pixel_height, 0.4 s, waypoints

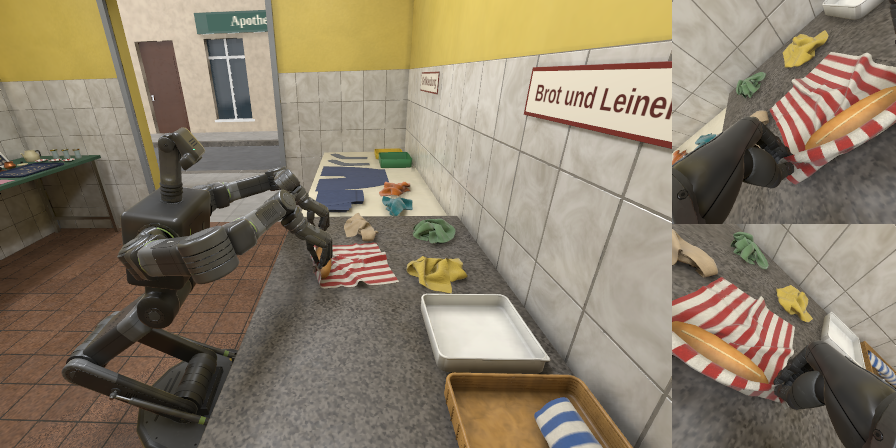R -64 525 891, 0 100 0, 100 0 3, 0, tips 14 40 125, 21 50 125, 3 49 125, -13 47 122, -28 49 110. L -78 532 1110, -1 100 0, -100 0 -3, 0, tips 14 -37 125, 21 -50 125, 4 -50 125, -13 -47 122, -28 -49 110. Base. Camera 604, -1 41 91, 100 3 0

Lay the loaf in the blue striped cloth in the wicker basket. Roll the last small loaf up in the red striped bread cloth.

R336264064500500500500t506536481i497479489m502491495r500500500l500500500 L334233062500500499500t506464482i498520490m501510494r500500500l500500500 B500500500
